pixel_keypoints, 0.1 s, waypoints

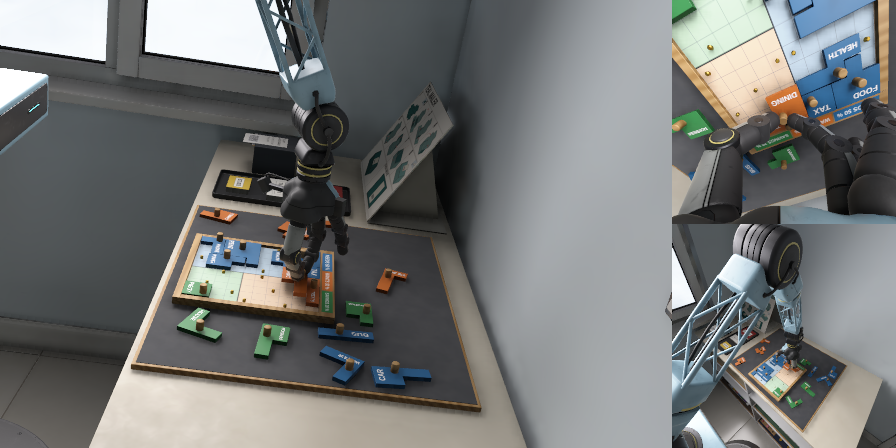R -61 75 1423, -12 89 44, 44 -35 83, 9, tips 0 -18 175, 30 106 170, 0 14 178, -30 106 170. Base. Camera 706, 15 -91 -39

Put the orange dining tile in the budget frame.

R472477502463569505468562499t500504499i500500500m500495498r500500500 B501500500
